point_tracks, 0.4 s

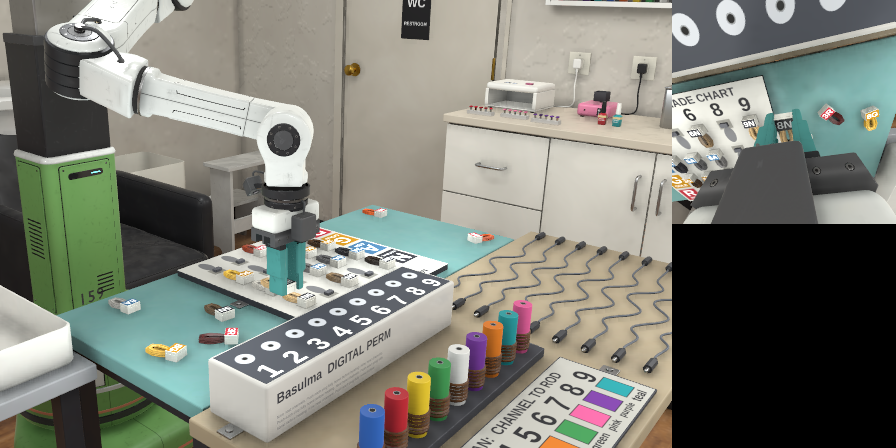R -74 88 1057, -2 95 31, -65 23 -73, 24. Base. Camera 494, 2 -95 -31
0: (285.1, 204.8, 1.020)
1: (295.5, 277.4, 1.073)
2: (275.0, 285.8, 1.041)
base: (0.000, 0.000, 0.000)

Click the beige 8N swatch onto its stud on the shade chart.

0: (318.1, 198.8, 1.103)
1: (321.6, 268.4, 1.148)
2: (312.9, 272.0, 1.132)
